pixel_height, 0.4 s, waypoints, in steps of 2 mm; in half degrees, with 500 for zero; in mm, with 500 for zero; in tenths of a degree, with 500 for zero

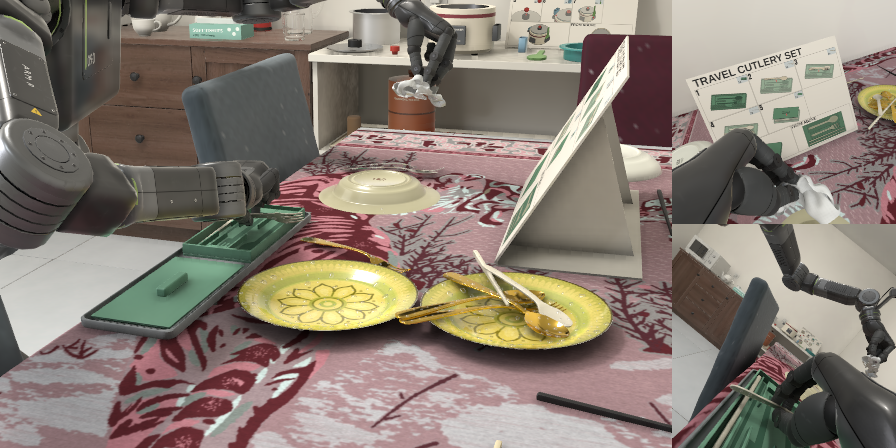R -134 413 1267, 10 81 58, 13 -59 80, 0, tips 15 41 123, 23 53 125, 7 55 124, -10 40 58, -21 40 53. L 144 243 1451, -14 90 -40, -94 0 33, 0, tips 16 -38 126, 25 -50 126, 7 -48 126, -10 -43 56, -22 -42 51. Base. Camera 1197, 0 32 95, 100 1 0

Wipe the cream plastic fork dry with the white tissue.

R247203401t502510496i498493497m499493496r499501499l500501499 L425078477t500486496i498507497m499505497r500500500l501501500 B500500500
